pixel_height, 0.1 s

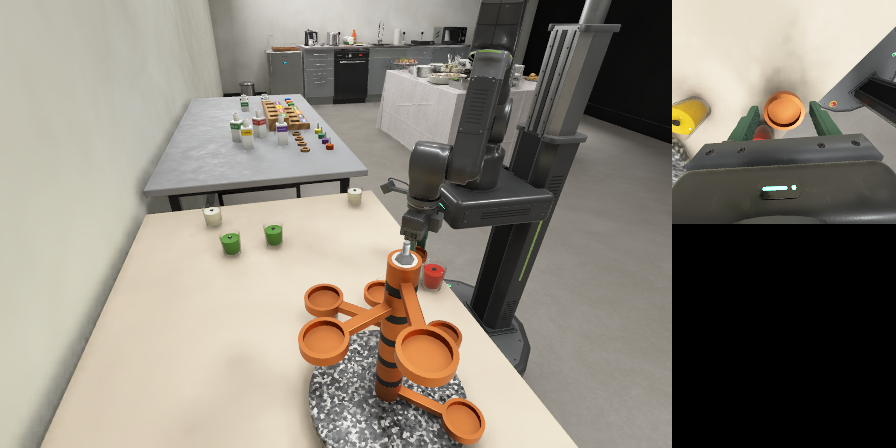R 186 462 641, 0 100 1, 53 -1 85, 72. Camera 502, 0 51 86, 100 0 0

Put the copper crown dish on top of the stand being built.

R414254035499500500500
